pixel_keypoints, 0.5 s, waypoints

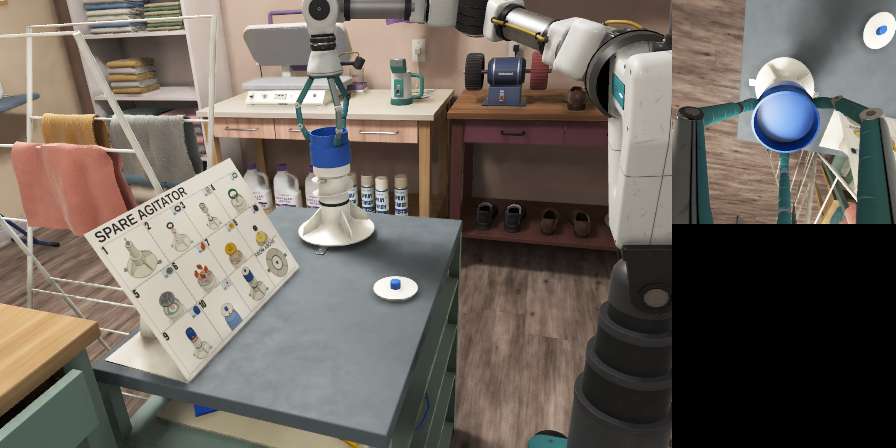R -15 -214 1281, 7 91 40, -63 35 -69, 86, tips 0 -47 198, 43 26 199, -43 26 199. Base. Camera 586, -7 -91 -41

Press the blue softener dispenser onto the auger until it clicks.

R490303504505370500482383508t500534493i454475487m547473486 B500500500
